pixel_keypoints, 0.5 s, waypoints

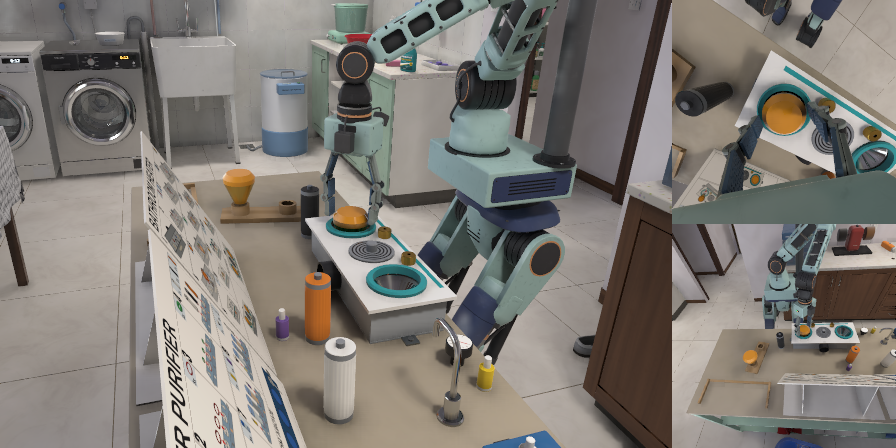R 30 -28 1117, -2 91 41, 90 20 -39, 80. Base. Camera 1361, 2 -91 -41

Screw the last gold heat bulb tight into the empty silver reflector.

R498335501474420500520431502 B500500500
